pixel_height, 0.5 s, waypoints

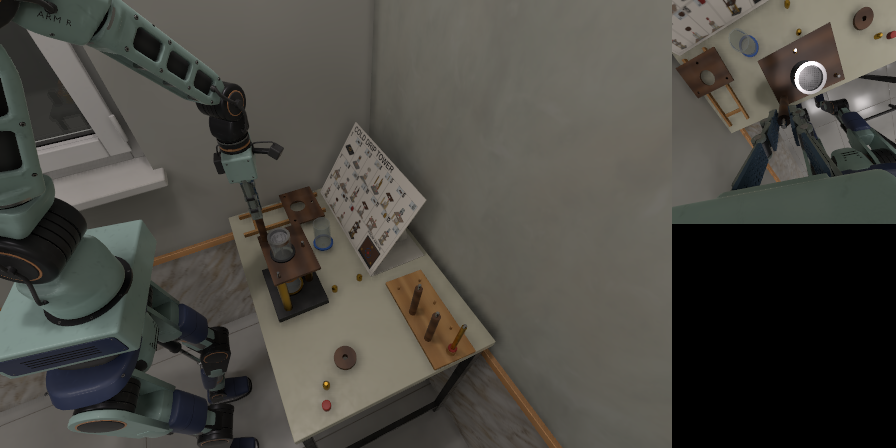R -220 572 573, 0 100 0, 23 0 -97, 18. Base. Camera 874, -3 74 67, 100 4 0

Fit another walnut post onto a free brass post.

R255207303500500500519 B500500500
